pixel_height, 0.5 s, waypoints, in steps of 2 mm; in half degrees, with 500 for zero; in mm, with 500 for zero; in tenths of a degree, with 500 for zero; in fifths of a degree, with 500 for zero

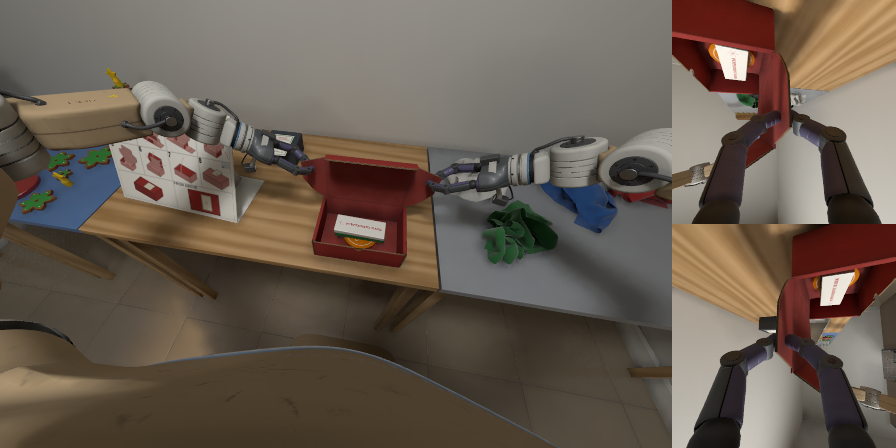R 235 384 394, -71 57 41, -50 0 -86, 1, tips 0 -10 147, 0 8 147. L -69 384 450, 81 57 13, -16 0 99, 1, tips 0 7 146, 0 -10 147. Base. Head 10 55. Camera 1371, 0 82 57, 100 0 0

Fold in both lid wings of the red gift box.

R433180493500501500499t500513493i500481490 L308164494500499500499t500488494i500518491 B500500500
